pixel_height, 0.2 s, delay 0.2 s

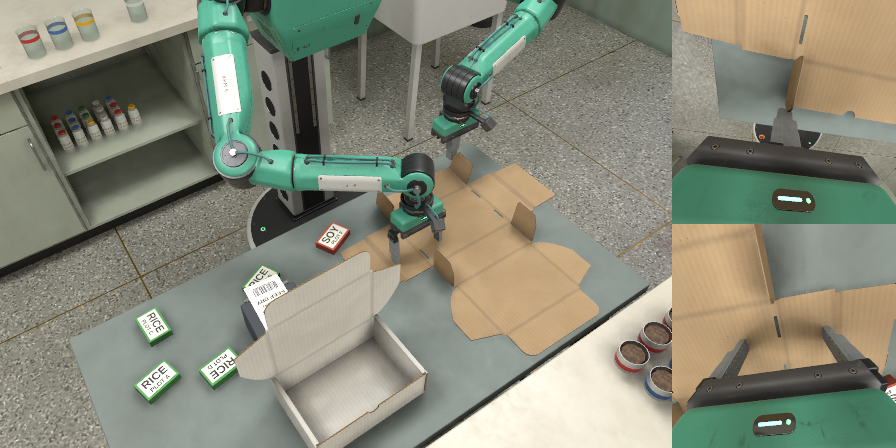R 138 1033 860, 5 100 -8, -84 0 -54, 110. L 248 994 1129, 0 100 0, -85 0 -53, 0. Base. Camera 1048, -3 74 67, 100 5 0

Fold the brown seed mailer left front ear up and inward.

R415250000501498499500 L460153079499500500500
